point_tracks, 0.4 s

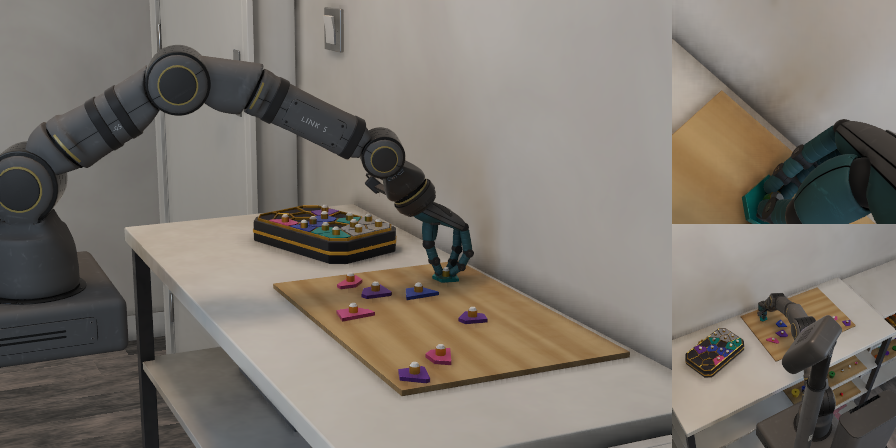R 168 67 1728, 1 97 25, 97 -7 23, 6, tips 13 30 104, 17 47 106, 4 50 105. Base. Camera 513, -1 -97 -24
0: (445.1, 190.7, 1.698)
1: (435.8, 267.2, 1.725)
2: (451.8, 265.9, 1.731)
3: (0.013, 0.030, 0.104)
4: (0.017, 0.047, 0.106)
5: (0.004, 0.050, 0.105)
base: (0.000, 0.000, 0.000)

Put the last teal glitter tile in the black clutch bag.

0: (434.9, 166.0, 1.708)
1: (427.7, 242.3, 1.736)
2: (440.2, 241.5, 1.739)
3: (0.013, 0.036, 0.102)
4: (0.017, 0.044, 0.105)
5: (0.004, 0.047, 0.104)
